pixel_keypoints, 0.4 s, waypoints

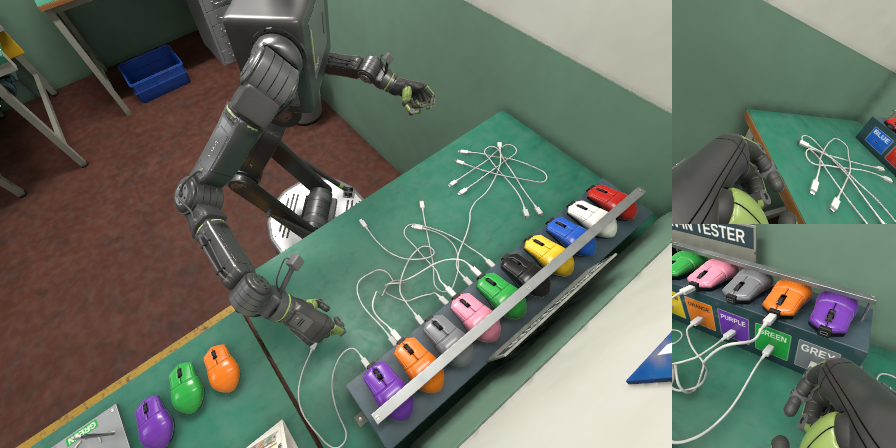R -7 212 768, 39 11 91, 68 63 -37, 9, tips 18 30 106, 18 64 108, 6 43 74, -10 40 66, -21 39 60. L 283 -356 1046, 40 92 1, -90 40 -16, 10, tips 17 -29 106, 17 -65 108, 6 -43 74, -10 -40 66, -21 -39 59. Base. Camera 855, -5 -48 -87

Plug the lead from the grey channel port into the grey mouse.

R449705468466671479477681482t500500500i500500500m500500500r500500499l500500500 L572282500582337499592330500t500501500i500500500m500500500r500500500l501500499 B500500500
